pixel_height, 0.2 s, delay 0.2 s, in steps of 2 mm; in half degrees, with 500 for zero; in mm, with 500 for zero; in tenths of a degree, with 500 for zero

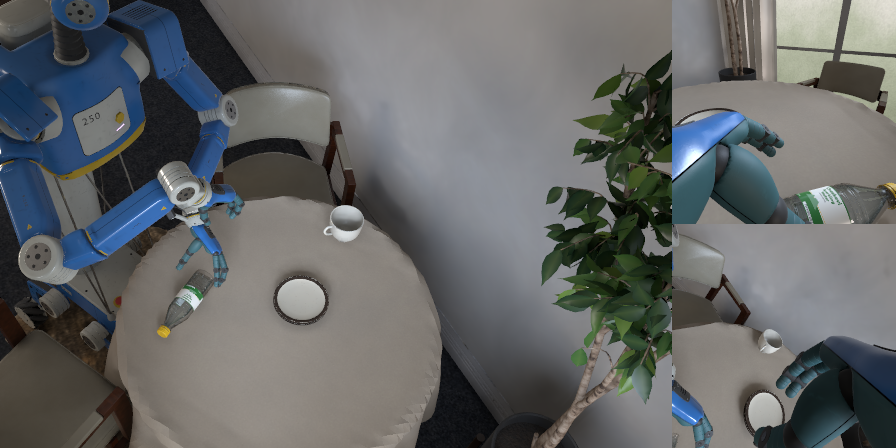R -114 1301 1026, 0 100 0, 82 0 57, 46, tips 15 16 125, 21 77 125, 4 77 125. L -170 1576 1035, -25 73 -63, -92 2 39, 96, tips 15 12 123, 21 -106 124, 4 -106 125. Base. Camera 2402, 10 78 62, 99 -13 0

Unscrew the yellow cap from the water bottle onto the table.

R218216550500500500501t500500499i500500500m500501500 L193279409533502487500t500499500i500500500m500500500 B500500500
